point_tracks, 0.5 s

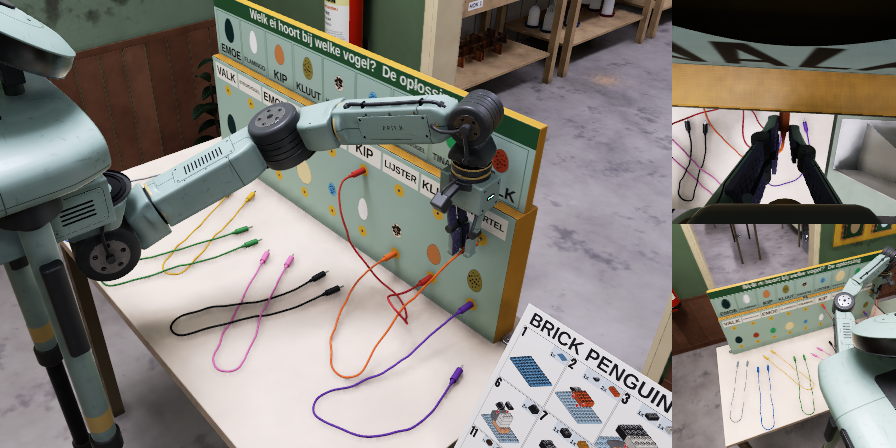R 222 35 1158, 5 79 61, 68 42 -61, 12. Base. Camera 922, 0 -82 -58
0: (468.4, 186.0, 1.085)
1: (456.0, 239.4, 1.167)
2: (470.6, 247.5, 1.148)
base: (0.000, 0.000, 0.000)

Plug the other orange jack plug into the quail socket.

0: (474.3, 183.0, 1.093)
1: (464.9, 237.4, 1.172)
2: (474.0, 242.4, 1.160)
